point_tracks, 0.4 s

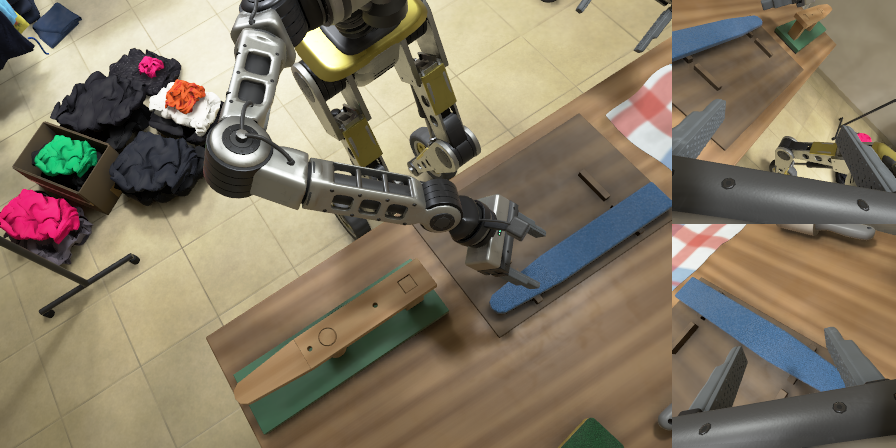R 315 53 871, 81 38 44, -24 91 -34, 78. L 469 -336 922, -54 80 26, -83 -56 -1, 110. Base. Camera 998, -16 -38 -91
0: (480.2, 228.0, 0.818)
1: (535.8, 228.4, 0.887)
2: (528.6, 285.2, 0.854)
10: (661.2, -41.4, 0.891)
11: (580.2, 2.7, 0.922)
12: (643.6, 45.8, 0.923)
base: (0.000, 0.000, 0.000)

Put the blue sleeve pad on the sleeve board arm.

0: (503.4, 236.3, 0.812)
1: (547.0, 219.5, 0.895)
2: (561.2, 276.2, 0.856)
10: (661.2, -41.3, 0.891)
11: (580.2, 2.8, 0.922)
12: (643.6, 45.9, 0.923)
